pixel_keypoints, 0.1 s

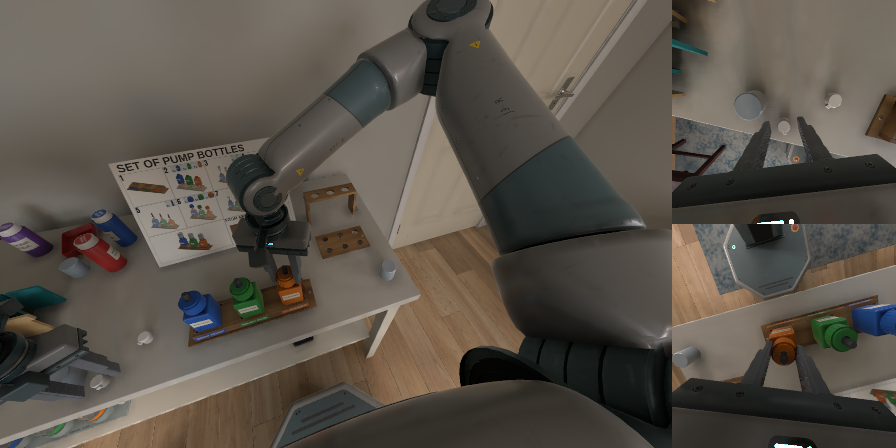R -114 119 515, 0 68 73, -100 -6 5, 42. L -493 321 459, -1 67 74, 75 -48 45, 49. Base. Camera 1384, 1 -67 -74

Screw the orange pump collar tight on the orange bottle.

R440528499460581491438571506 L204714500 B500500500
